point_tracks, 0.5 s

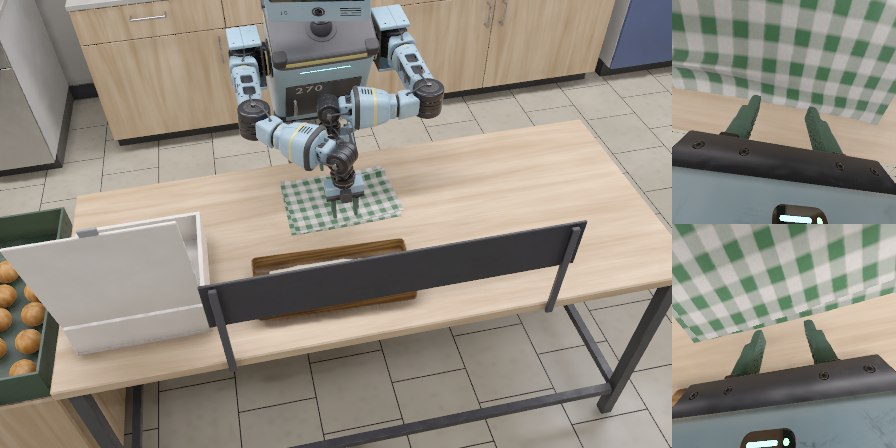R 27 -36 1895, 4 70 71, 98 -16 10, 52. L -12 -192 2052, 6 74 67, -98 16 -10, 60. Base. Camera 1386, -3 -70 -71
0: (342.6, 180.9, 1.810)
1: (332.2, 212.9, 1.892)
2: (355.8, 209.1, 1.899)
10: (329.1, 132.7, 1.972)
11: (319.3, 165.6, 2.048)
12: (343.5, 161.8, 2.056)
base: (0.000, 0.000, 0.000)

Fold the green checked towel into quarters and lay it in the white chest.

0: (345.0, 188.4, 1.818)
1: (334.6, 218.0, 1.905)
2: (357.0, 214.4, 1.912)
10: (327.8, 137.5, 1.991)
11: (318.8, 169.9, 2.067)
12: (341.5, 166.2, 2.075)
